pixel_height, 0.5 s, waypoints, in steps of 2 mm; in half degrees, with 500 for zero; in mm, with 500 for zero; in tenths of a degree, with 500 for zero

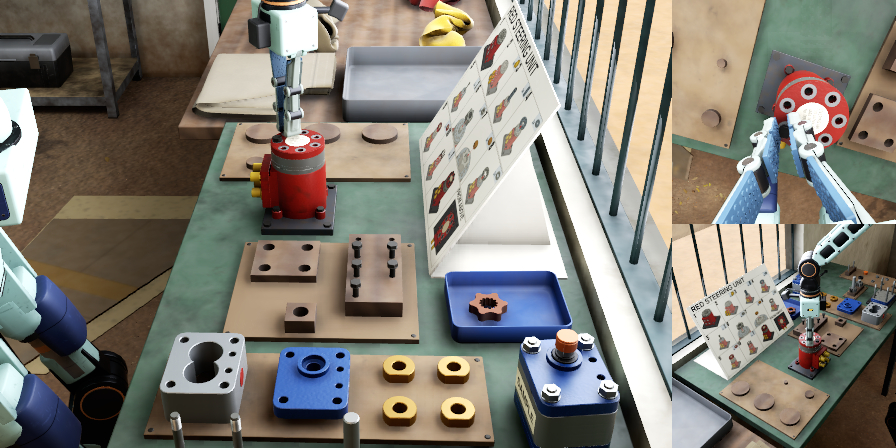R -85 559 1184, -1 100 0, 50 1 -86, 12. Base. Camera 1527, -1 53 85, 100 2 0

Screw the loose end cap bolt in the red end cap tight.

R289119485501536499515 B501499500
